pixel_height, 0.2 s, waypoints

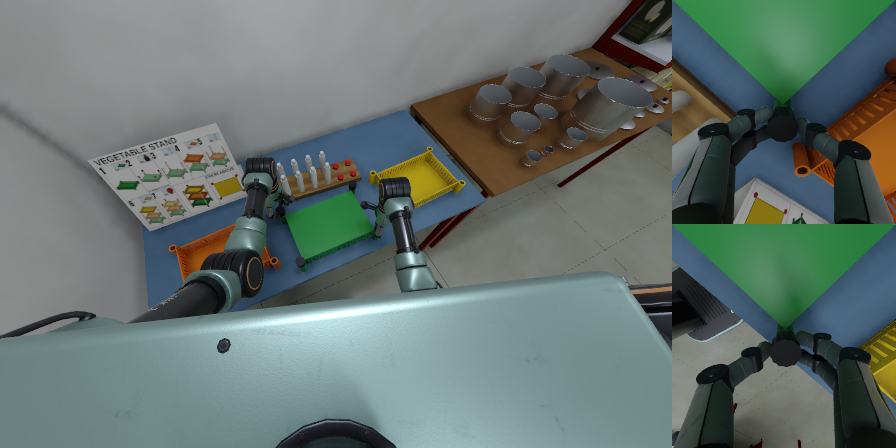R 158 737 356, 0 100 0, 31 0 95, 24, tips 0 -21 145, 12 20 146, -12 20 146. L -213 736 427, 0 100 0, -39 0 -92, 23, tips 0 21 145, 12 -20 146, -12 -20 146. Base. Camera 827, 0 89 45, 100 0 0

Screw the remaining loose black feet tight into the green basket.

R378227091500556500485t500510497i500493498m500493498 L279210092500555500485t500489496i500509497m500508498 B500500500
